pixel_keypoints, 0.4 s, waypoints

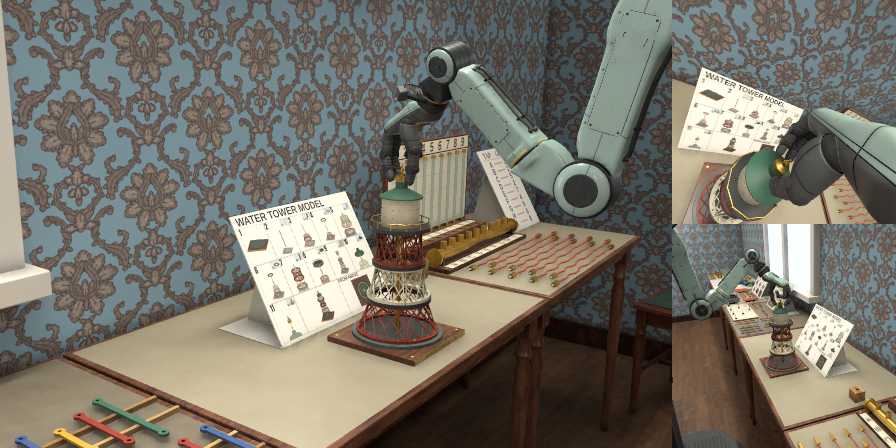R 138 -103 1485, -1 98 22, -45 -20 87, 34, tips 19 29 148, 31 83 149, 8 83 150, -14 49 79. Base. Camera 1348, 1 -98 -22

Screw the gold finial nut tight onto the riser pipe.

R566339501576427505552423496t500500500i500501500m500500500r500500500 B500500500
